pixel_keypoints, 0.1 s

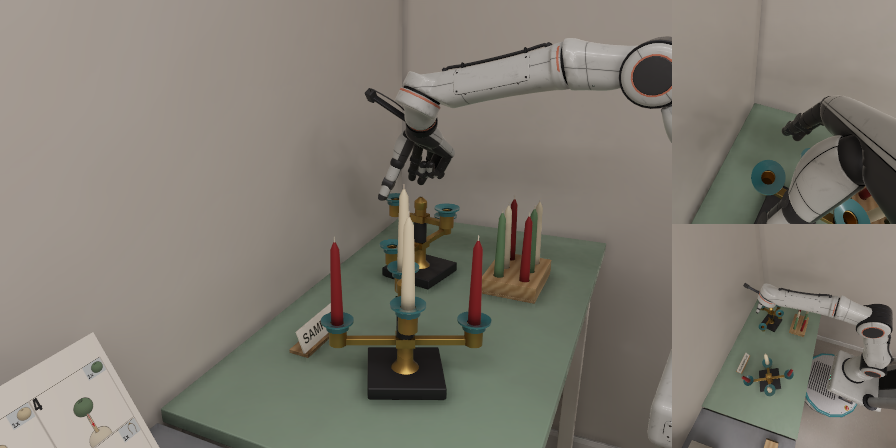R 155 -94 1435, -28 81 52, 57 -30 77, 136, tips 21 -16 175, 33 145 178, 9 149 178, -14 57 94, -30 55 85. Base. Camera 627, -3 -94 -34

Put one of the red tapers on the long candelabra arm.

R584371500551451499582426500t500502501i501502499m500498500r500500500l500500500 B500500500
